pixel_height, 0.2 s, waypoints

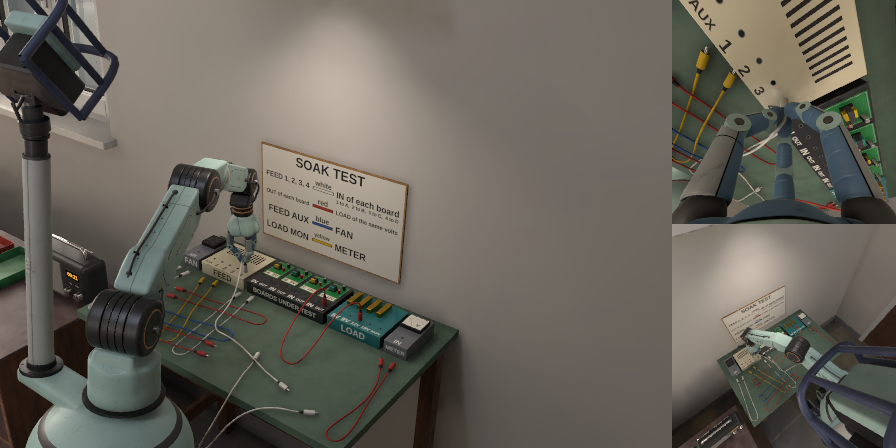R -238 1043 1835, 1 100 1, 100 -1 -10, 1, tips 0 -8 147, 11 2 147, -4 3 144. Base. Camera 1131, 1 45 89, 100 -3 0

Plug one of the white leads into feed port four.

R244260080499500500503t500502499i493501498m488505506 B500500500
